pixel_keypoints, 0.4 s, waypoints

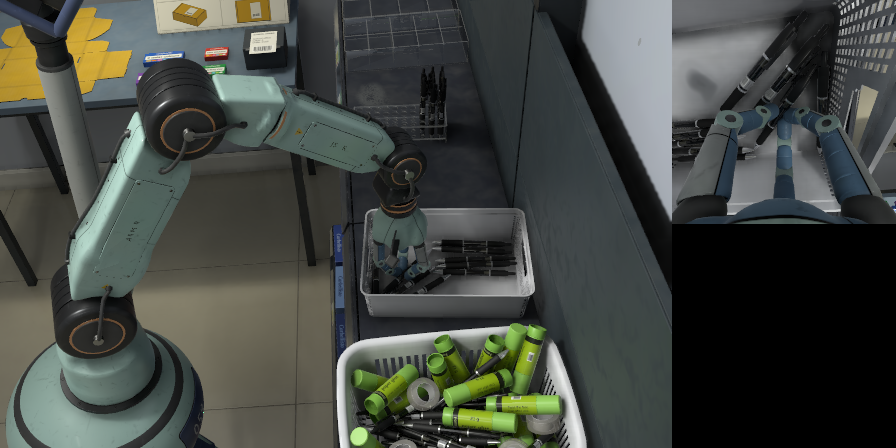R 115 79 1336, 9 72 69, -75 -41 52, 5, tips 0 -16 147, 5 5 146, -8 5 144. Base. Camera 1012, -8 -71 -69

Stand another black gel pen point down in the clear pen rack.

R562466478569547481560539479t500509496i494493496m506497497 B500500500
